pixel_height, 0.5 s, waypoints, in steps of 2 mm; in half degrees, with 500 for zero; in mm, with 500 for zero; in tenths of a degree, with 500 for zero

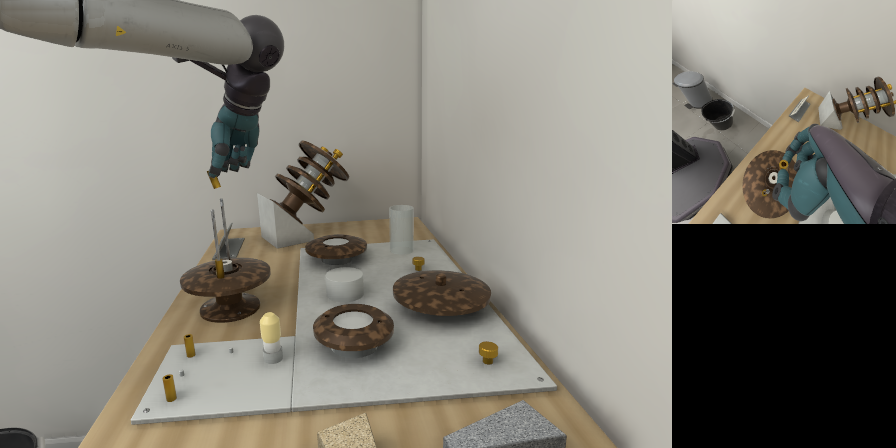R -215 135 751, -30 92 -25, -26 18 95, 2, tips 17 34 106, 18 58 107, 6 43 68, -10 41 60, -21 40 55. Base. Camera 1197, -1 28 96, 100 5 0

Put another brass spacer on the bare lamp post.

R214183524486503534499t500501499i500498499m500500500r500500500l500500500
